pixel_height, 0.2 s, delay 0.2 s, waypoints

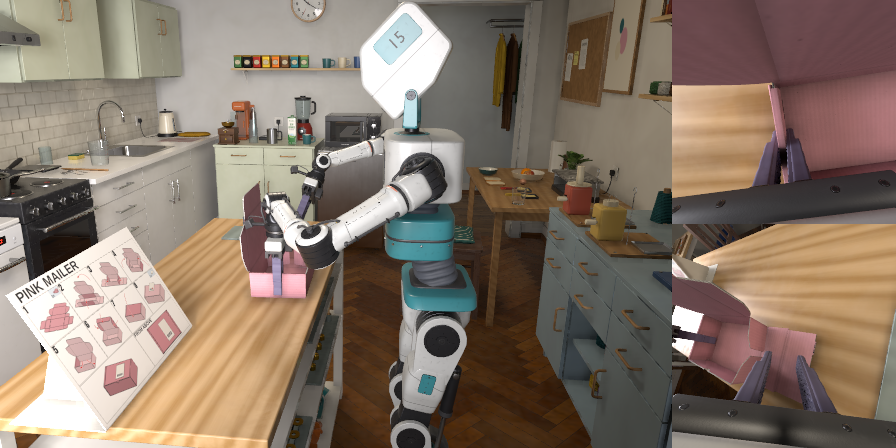R -141 533 1830, -34 77 -54, -3 57 82, 40. L -166 615 1445, -1 100 0, 7 0 100, 9. Base. Camera 640, 0 28 96, 100 0 0

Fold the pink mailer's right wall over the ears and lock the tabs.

R297224101480491486500 L277289023500500499497 B500500500
